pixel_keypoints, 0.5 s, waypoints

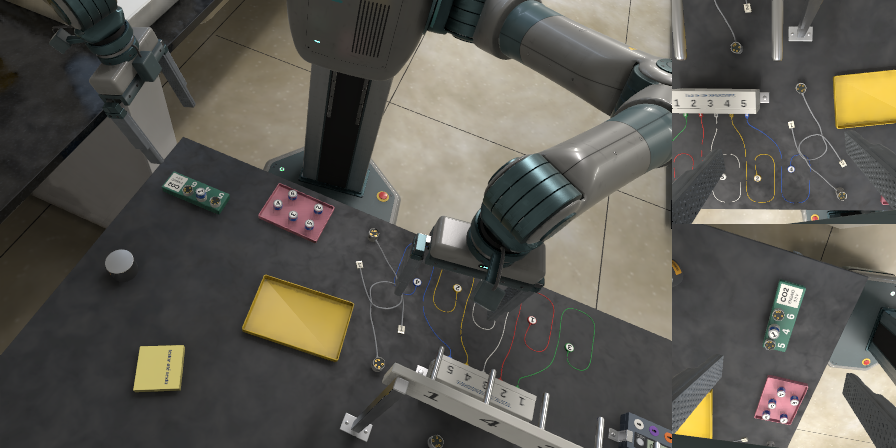R -301 -176 846, 18 53 83, 26 -84 48, 128. L 162 108 675, -11 51 85, -96 -26 3, 128. Base. Camera 874, 12 -52 -85

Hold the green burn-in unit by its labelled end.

R301306547307411571372347503 L640554500 B500500500
